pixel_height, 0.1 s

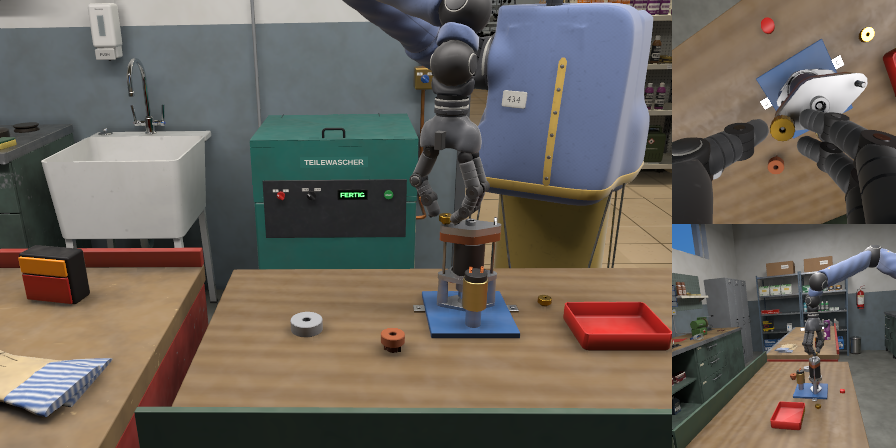R 201 366 1073, 0 100 0, 82 -1 -58, 30, tips 0 -27 176, 15 24 178, -15 25 178. Base. Camera 578, -1 34 94, 100 2 0

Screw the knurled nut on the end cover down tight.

R446208211500452501501t500501500i500500500m500499500 B500500500
